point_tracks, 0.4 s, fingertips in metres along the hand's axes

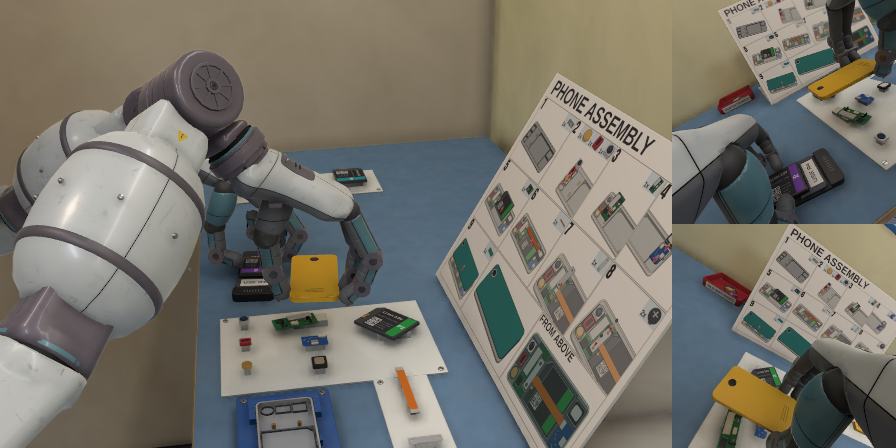R -23 67 955, 3 92 40, 100 -3 0, 52, tips 21 20 153, 29 93 155, 6 94 154. L -108 58 1174, 5 97 24, -100 5 2, 21, tips 25 -29 134, 26 -86 136, 9 -56 78. Base. Camera 527, -4 -92 -40
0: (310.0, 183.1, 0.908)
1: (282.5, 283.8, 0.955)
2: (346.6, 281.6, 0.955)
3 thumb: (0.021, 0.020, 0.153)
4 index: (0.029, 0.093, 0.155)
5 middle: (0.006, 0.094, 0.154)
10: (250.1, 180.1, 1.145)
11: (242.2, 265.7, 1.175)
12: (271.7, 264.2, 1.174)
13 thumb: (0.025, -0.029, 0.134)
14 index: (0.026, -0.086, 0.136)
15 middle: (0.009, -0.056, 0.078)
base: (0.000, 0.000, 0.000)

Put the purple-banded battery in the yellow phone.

0: (309.7, 183.0, 0.908)
1: (288.6, 283.5, 0.955)
2: (339.9, 281.7, 0.955)
3 thumb: (0.022, 0.027, 0.152)
4 index: (0.030, 0.088, 0.154)
5 middle: (0.006, 0.092, 0.154)
10: (249.6, 182.7, 1.140)
11: (247.8, 267.0, 1.175)
12: (266.4, 266.1, 1.174)
13 thumb: (0.025, -0.038, 0.131)
14 index: (0.027, -0.077, 0.132)
